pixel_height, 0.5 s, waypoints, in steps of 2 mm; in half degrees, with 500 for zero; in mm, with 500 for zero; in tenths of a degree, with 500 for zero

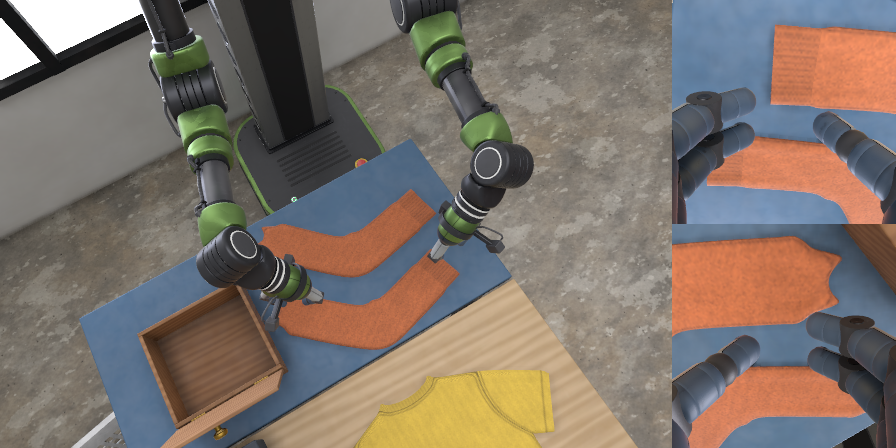R -144 966 226, 0 100 0, -98 0 18, 27, tips 0 -23 146, 12 21 147, -12 21 147. L 155 967 326, -4 100 -4, -70 -5 -71, 34, tips 0 26 146, 12 -25 147, -12 -25 147. Base. Camera 1882, -6 93 36, 100 7 0

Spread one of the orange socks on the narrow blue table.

R297303434500500500501t500500499i500500500m500500500 L445252434500500500499t500500500i500500500m500500500 B500500500
